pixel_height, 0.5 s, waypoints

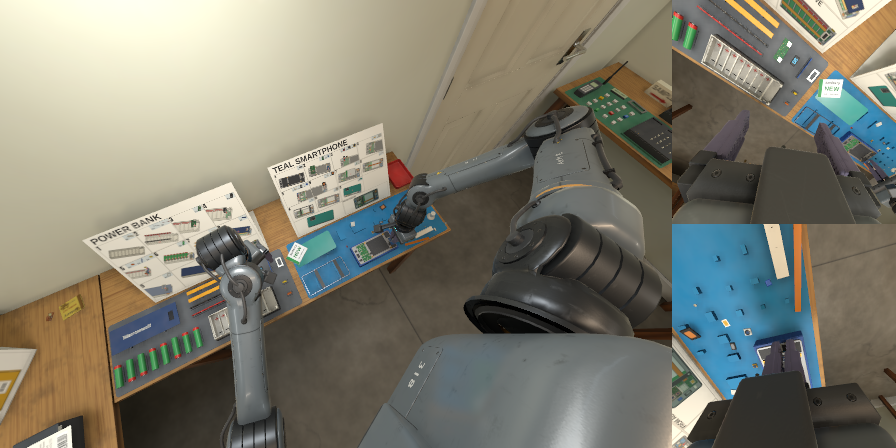R 218 851 323, 0 100 1, 40 1 -92, 8. L -219 660 151, 0 100 0, 62 0 79, 94. Base. Head -52 66. Camera 902, 0 91 41, 100 0 0

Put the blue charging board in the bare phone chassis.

R395239047499492500499 L253272241500500500500 B500500500 E502500
